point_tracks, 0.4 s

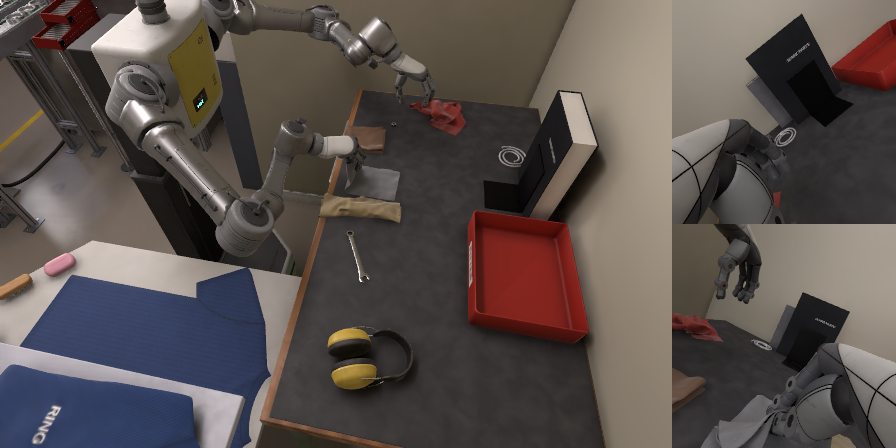R 62 -196 1198, 43 38 82, 90 -20 -38, 0, tips 17 44 135, 27 54 136, 6 55 136, -11 51 132. L 245 -390 1227, 15 64 75, -95 -12 29, 55, tips 13 -16 134, 25 -86 136, 7 -87 135, -11 -87 131. Base. Camera 1820, -1 -62 -78
0: (338.6, 137.9, 1.100)
1: (352.1, 160.6, 1.201)
2: (358.1, 158.9, 1.194)
3: (0.017, 0.044, 0.135)
4: (0.027, 0.054, 0.136)
5: (0.006, 0.055, 0.136)
6: (-0.011, 0.051, 0.132)
10: (412.3, 64.2, 1.137)
11: (400.4, 99.9, 1.238)
12: (424.1, 100.5, 1.216)
13: (0.013, -0.016, 0.134)
14: (0.025, -0.086, 0.136)
15: (0.007, -0.087, 0.135)
16: (-0.011, -0.087, 0.131)
base: (0.000, 0.000, 0.000)

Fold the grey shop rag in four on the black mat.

0: (357.2, 139.1, 1.088)
1: (362.0, 162.4, 1.196)
2: (368.4, 161.6, 1.191)
3: (0.021, 0.073, 0.123)
4: (0.020, 0.037, 0.128)
5: (0.006, 0.046, 0.132)
10: (412.3, 64.2, 1.137)
11: (400.4, 99.9, 1.238)
12: (424.0, 100.6, 1.216)
15: (0.006, -0.087, 0.136)
16: (-0.011, -0.086, 0.131)
